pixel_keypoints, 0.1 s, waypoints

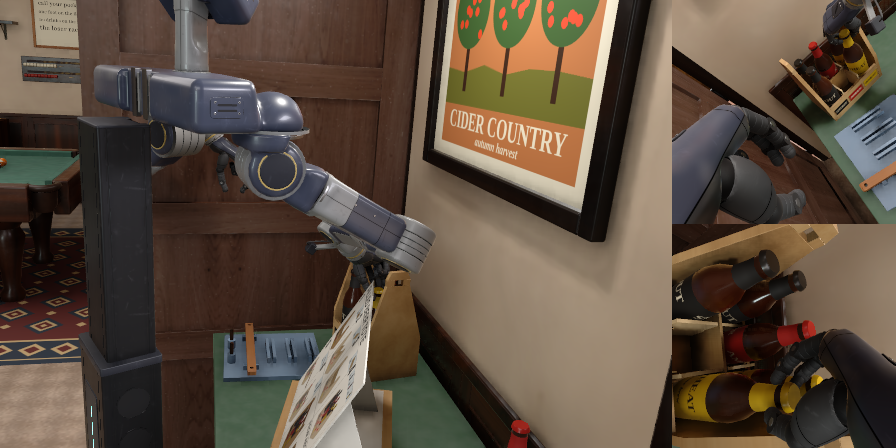R 101 177 1488, 32 94 10, 42 -24 88, 24, tips 16 29 123, 25 66 124, 2 70 125, -10 43 56, -22 42 51. L -279 -100 1594, -5 96 26, -99 -2 -12, 31, tips 15 -24 125, 24 -70 125, 7 -70 125, -10 -40 66, -22 -39 59. Base. Camera 788, 6 -96 -27

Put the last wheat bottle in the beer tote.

R523536499534607497542596502t499496501i499507501m502503499r500498506l500499504 L398379500390444500405445500t500501500m500501500r500500500l500500500 B500500500
